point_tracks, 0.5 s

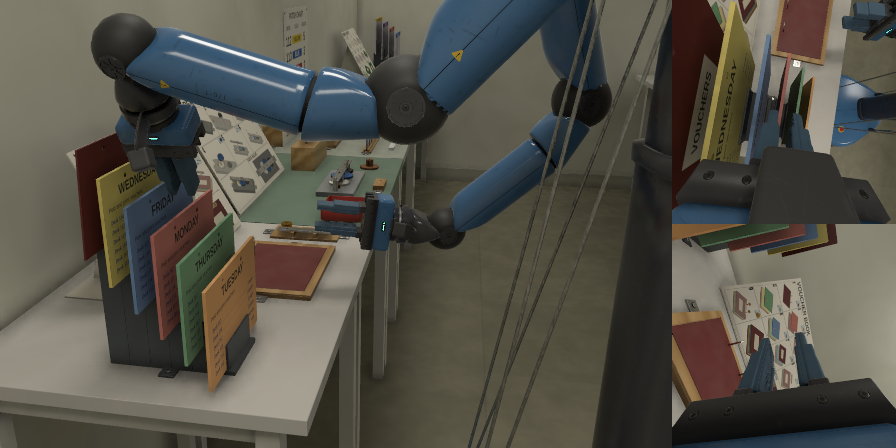R -24 -14 1214, -99 -10 -8, 12 -94 -31, 28. L -211 -57 935, 11 63 77, 98 5 -18, 16. Base. Camera 533, 0 -94 -34
0: (387.9, 221.9, 1.223)
1: (320.2, 227.7, 1.222)
2: (323.3, 202.1, 1.206)
10: (154.2, 115.9, 0.843)
11: (194.0, 182.0, 0.932)
12: (169.4, 181.1, 0.938)
base: (0.000, 0.000, 0.000)

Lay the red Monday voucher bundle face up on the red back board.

0: (387.8, 221.8, 1.224)
1: (320.1, 227.6, 1.222)
2: (323.2, 202.0, 1.207)
10: (160.8, 147.2, 0.870)
11: (198.1, 209.2, 0.959)
12: (174.1, 207.8, 0.965)
